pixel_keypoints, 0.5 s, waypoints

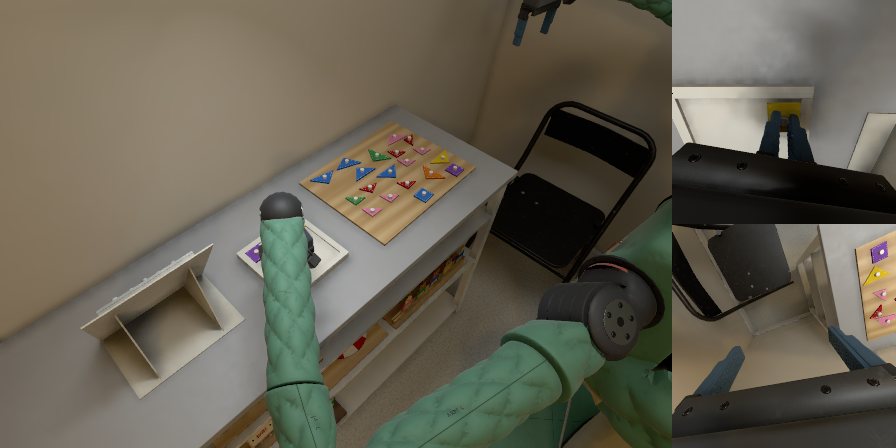R 552 -535 1276, 1 66 75, -81 44 -38, 110. L -106 118 1047, 0 66 75, -84 41 -35, 11. Camera 912, -1 -66 -75

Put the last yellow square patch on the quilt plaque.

R707152500707208500678227500 L450528505450579506458573503
